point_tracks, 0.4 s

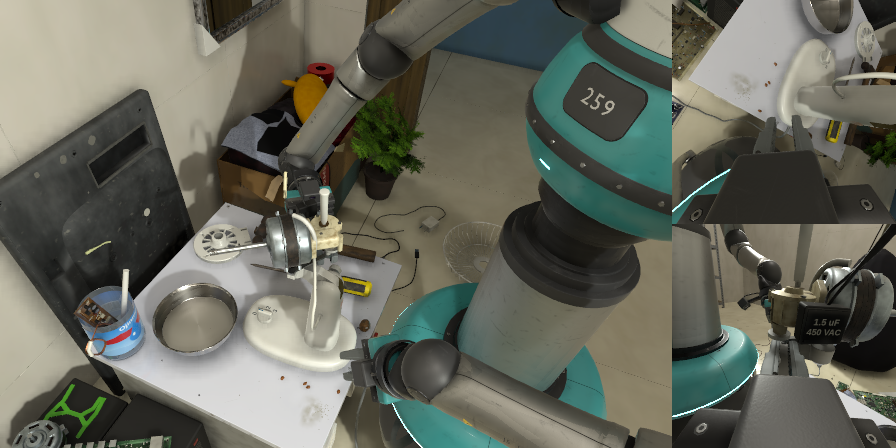R -16 50 725, 26 73 -63, -96 15 -23, 10. L 21 219 703, -38 25 89, -18 -96 20, 20. Camera 752, 6 -71 -70
0: (308.1, 201.5, 0.800)
1: (334.2, 252.6, 0.728)
2: (315.8, 255.7, 0.721)
10: (385.4, 366.9, 0.596)
11: (346.0, 351.3, 0.707)
12: (350.7, 377.6, 0.699)

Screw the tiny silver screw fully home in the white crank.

0: (308.9, 201.8, 0.800)
1: (337.7, 252.7, 0.728)
2: (311.5, 256.8, 0.719)
10: (385.3, 367.0, 0.596)
11: (346.0, 351.4, 0.707)
12: (350.6, 377.7, 0.699)
